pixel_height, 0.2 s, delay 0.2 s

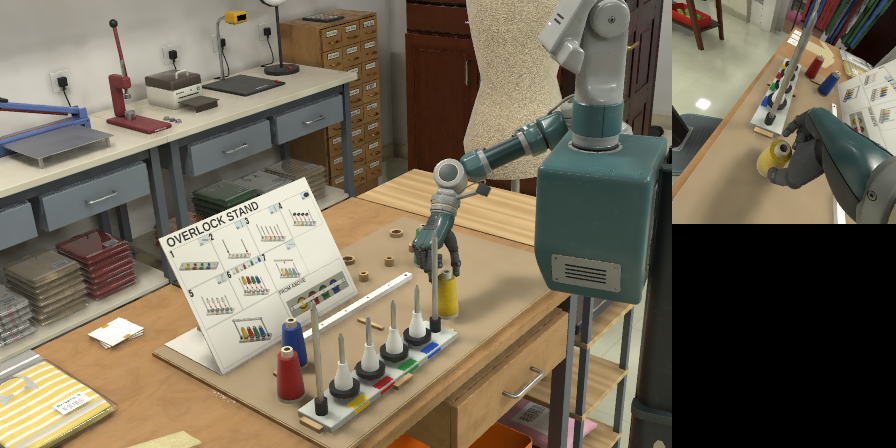R 191 836 1589, 19 96 -19, -72 0 -70, 36, tips 15 12 125, 15 82 126, 6 44 74, -10 40 66, -21 39 60. Base. Camera 941, -2 40 92, 100 6 0

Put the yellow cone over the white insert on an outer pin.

R444278099500500500495t500505500i500497500m500500500r500500500l501500499
